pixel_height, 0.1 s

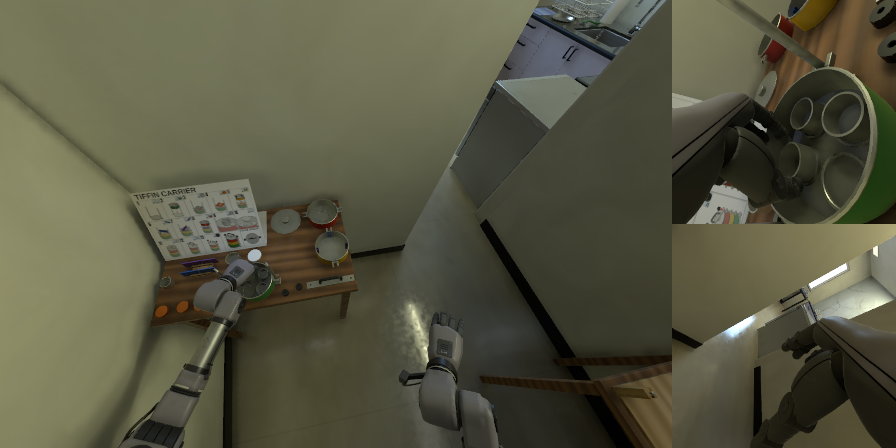R 303 731 73, 45 88 17, 18 -27 95, 96, tips 15 -12 123, 26 105 124, 5 106 125, -16 106 122, -40 102 103. L -345 841 301, -26 93 26, -54 9 -84, 22, tips 14 -20 124, 23 -71 125, 5 -45 63, -12 -43 56, -28 -40 51. Base. Head 12 58. Camera 886, 0 84 54, 100 0 0

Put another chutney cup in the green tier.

R438336156t500500500 L246274045500500500485t502492499i499508498m500500500r500500500l500499500
